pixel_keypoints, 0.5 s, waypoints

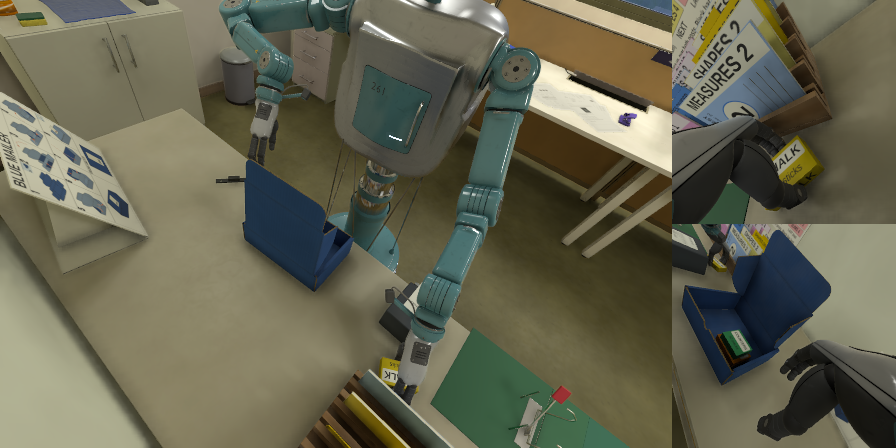R -192 -190 846, -15 63 76, -27 72 -64, 66, tips 15 6 124, 21 87 125, 4 87 125. L 136 333 684, -15 62 77, 20 -74 64, 49, tips 15 -14 124, 21 -78 125, 4 -79 125. Base. Camera 728, 15 -62 -77

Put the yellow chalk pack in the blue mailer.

R428337500437381503422410497t500499500i500501500m500501500 L600655358576667375575709383t501484497i500512498m500505499 B500500500
